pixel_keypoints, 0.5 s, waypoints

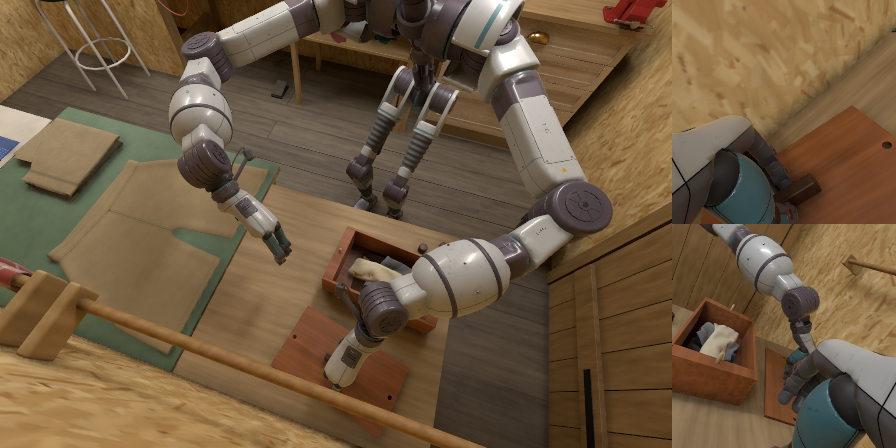R -157 54 801, 15 62 77, 68 50 -54, 52, tips 21 22 153, 30 94 155, 6 94 154. L 12 353 789, -2 48 88, 51 -75 42, 10, tips 21 -43 153, 29 -73 154, 6 -74 154. Camera 1690, 2 -48 -88

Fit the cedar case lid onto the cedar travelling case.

R421485500431520497445541503t500500500 L507700471507702472503714477t504467486i500522490m501510495
